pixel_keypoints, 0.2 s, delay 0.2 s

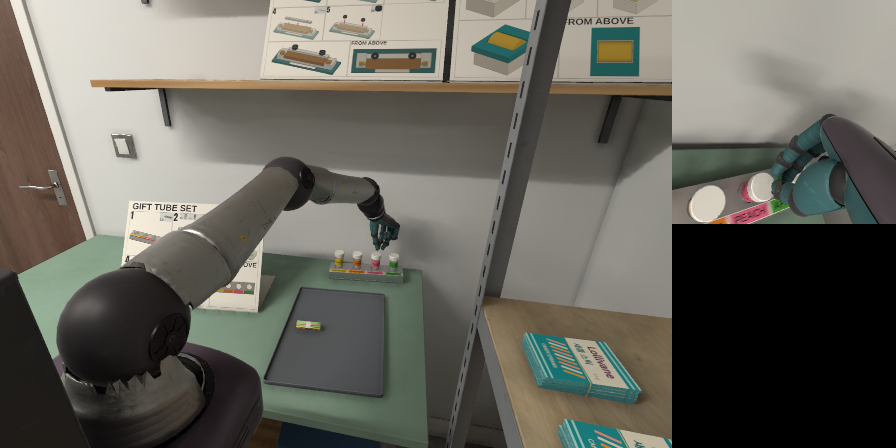R 138 69 1096, -6 92 39, 72 -23 66, 1, tips 12 39 124, 21 54 125, 4 55 126, -10 40 66, -21 39 59. Base. Camera 612, 1 -92 -40

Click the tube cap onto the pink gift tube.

R542487512538539511540538506t500500500i500499499m500500500r500500500l500500500 B500500500
